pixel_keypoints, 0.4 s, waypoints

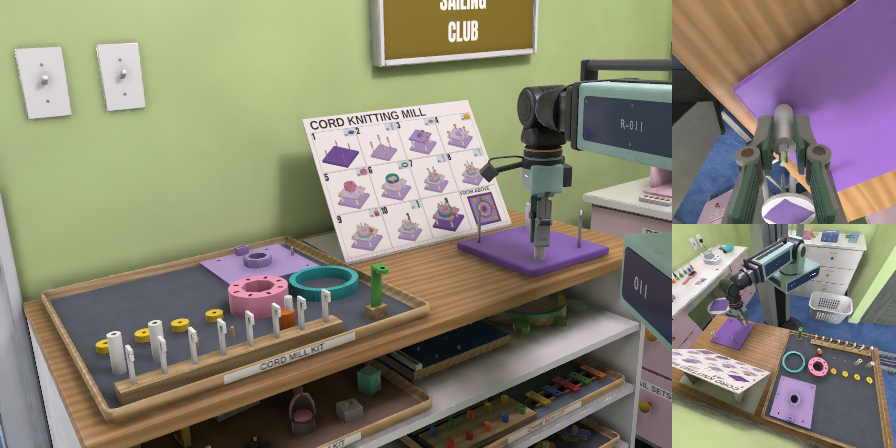R 361 21 1141, 5 96 28, 2 -28 96, 16. Base. Camera 421, -5 -96 -28

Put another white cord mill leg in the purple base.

R705419500705524494697511506 B500500500
